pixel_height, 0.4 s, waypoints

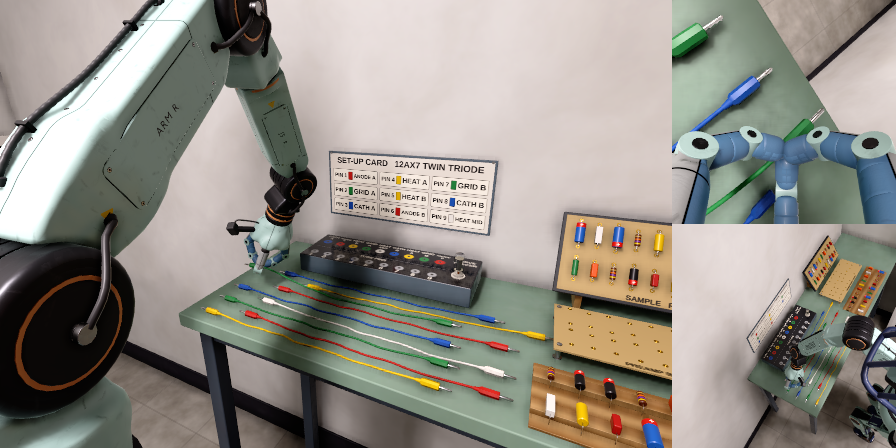R -188 391 802, -40 88 25, 10 -23 97, 0, tips 0 -8 133, 6 4 130, -7 7 133. Base. Camera 428, -1 34 94, 100 3 0

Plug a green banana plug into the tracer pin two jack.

R264247084494490473499t500508494i496497497m510492491
